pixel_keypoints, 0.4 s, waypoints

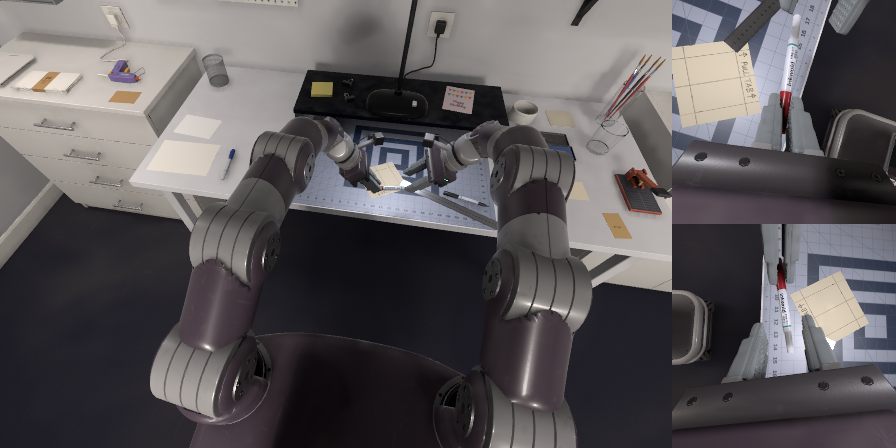R 202 -119 861, -59 29 75, 0 -93 36, 40. L 111 -108 899, 59 46 67, -1 83 -56, 12. Camera 786, 0 -55 -83

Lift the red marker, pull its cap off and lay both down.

R593416547 L515404500538446504538437496
